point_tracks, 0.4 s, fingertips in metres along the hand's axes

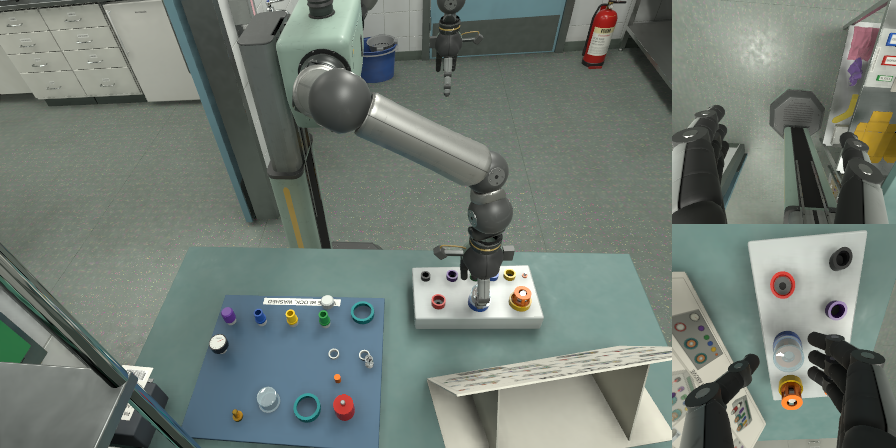R 308 138 977, 13 68 72, 7 -73 68, 56, tips 0 -38 145, 23 35 146, 0 36 147, -23 35 146. L 340 -449 1383, 12 69 71, -14 72 -68, 126, tips 0 76 145, 23 -74 147, 0 -74 147, -23 -74 147. Base. Camera 945, -12 -69 -71
0: (482.3, 251.5, 0.891)
1: (478.9, 301.4, 0.951)
2: (473.8, 272.4, 1.003)
3 thumb: (0.000, -0.038, 0.145)
4 index: (0.023, 0.035, 0.146)
5 middle: (0.000, 0.036, 0.147)
6 ring: (-0.023, 0.035, 0.146)
10: (447.7, 39.0, 1.298)
11: (445.9, 89.6, 1.334)
12: (444.7, 65.9, 1.433)
13 thumb: (0.000, 0.076, 0.145)
14 index: (0.023, -0.074, 0.147)
15 middle: (0.000, -0.074, 0.147)
16 ring: (-0.023, -0.074, 0.147)
base: (0.000, 0.000, 0.000)

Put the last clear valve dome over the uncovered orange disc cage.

0: (434.2, 269.3, 0.869)
1: (433.8, 319.3, 0.929)
2: (431.1, 289.0, 0.981)
3 thumb: (0.000, -0.037, 0.145)
5 middle: (0.000, 0.035, 0.146)
6 ring: (-0.023, 0.036, 0.146)
10: (447.2, 38.9, 1.297)
11: (445.6, 89.6, 1.333)
12: (444.4, 65.9, 1.432)
base: (0.000, 0.000, 0.001)
